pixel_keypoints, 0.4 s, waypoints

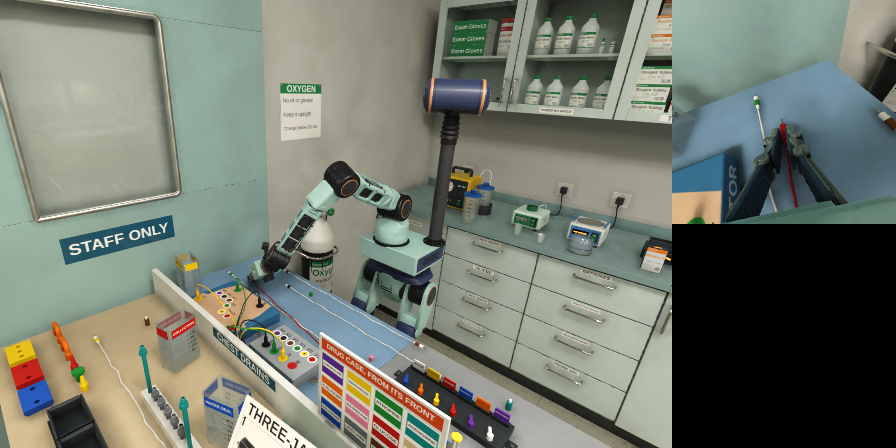R -338 217 1491, -50 36 79, 78 -20 59, 10. Base. Camera 1621, 3 -93 -36

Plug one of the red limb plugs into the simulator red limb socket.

R424550476414568478418567473 B500500500
